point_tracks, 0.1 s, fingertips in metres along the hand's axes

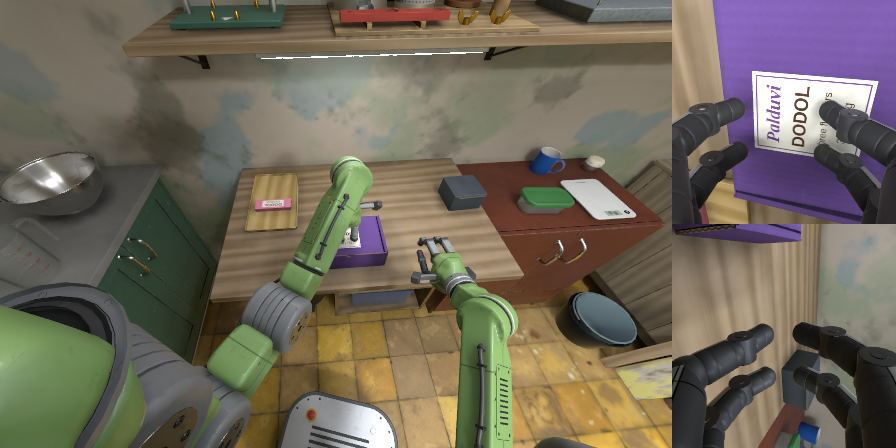R 245 66 672, -8 -41 91, -4 -91 -41, 13, tips 18 -14 147, 18 14 147, -18 14 147, -18 -15 146. L 28 11 762, -1 43 90, 8 90 -43, 52, tips 18 32 146, 18 -36 147, -18 -36 147, -18 32 146. Base. Camera 688, 0 -64 -77
0: (448.7, 274.3, 0.562)
1: (425.9, 252.8, 0.678)
2: (427.3, 242.2, 0.665)
3 thumb: (0.018, -0.014, 0.147)
4 index: (0.018, 0.014, 0.147)
5 middle: (-0.018, 0.014, 0.147)
6 ring: (-0.018, -0.015, 0.146)
10: (346.4, 207.4, 0.654)
11: (345.5, 237.8, 0.747)
12: (343.2, 216.2, 0.778)
13 thumb: (0.018, 0.032, 0.146)
14 index: (0.018, -0.036, 0.147)
15 middle: (-0.018, -0.036, 0.147)
16 ring: (-0.018, 0.032, 0.146)
base: (0.000, 0.000, 0.000)

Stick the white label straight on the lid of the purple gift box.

0: (448.3, 274.3, 0.562)
1: (425.8, 252.8, 0.678)
2: (427.2, 242.1, 0.664)
3 thumb: (0.018, -0.015, 0.147)
5 middle: (-0.018, 0.015, 0.147)
6 ring: (-0.018, -0.014, 0.146)
10: (348.7, 211.5, 0.641)
11: (347.2, 242.0, 0.735)
12: (344.7, 217.3, 0.767)
13 thumb: (0.018, 0.039, 0.147)
14 index: (0.018, -0.035, 0.147)
16 ring: (-0.018, 0.040, 0.147)
